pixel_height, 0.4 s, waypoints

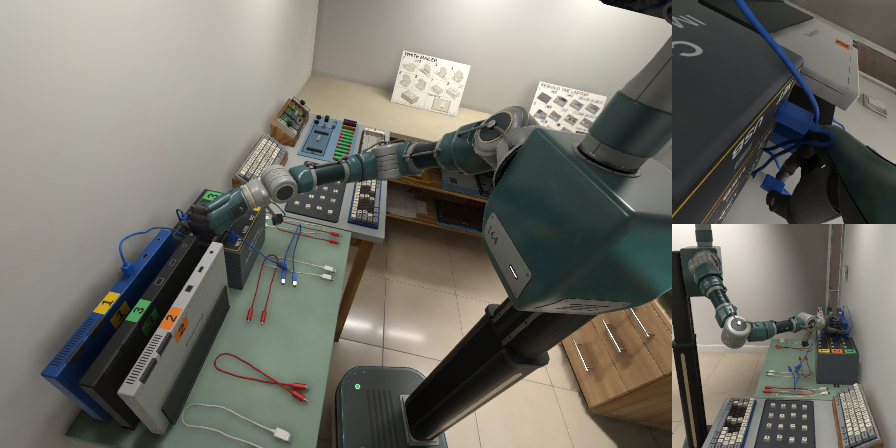R -255 527 522, -95 28 14, -12 8 -99, 4, tips 17 32 124, 16 58 125, 7 45 63, -10 43 56, -22 41 51. Base. Camera 716, 11 68 73, 99 -16 0

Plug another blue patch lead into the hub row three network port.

R187221182500500500496t499509497i501492497m500500500r500500500l500500500 B500500500
